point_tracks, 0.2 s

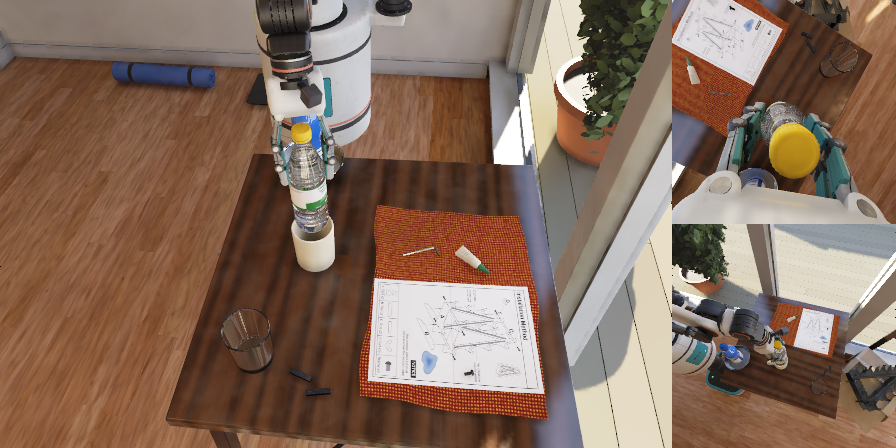R -51 -96 904, 9 86 50, -99 15 -7, 61. Camera 853, -5 -66 -75
0: (295.2, 95.2, 0.844)
1: (328.3, 162.0, 0.907)
2: (280.4, 168.7, 0.901)

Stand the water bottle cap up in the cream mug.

0: (296.1, 104.9, 0.858)
1: (326.7, 170.3, 0.921)
2: (283.4, 176.4, 0.915)
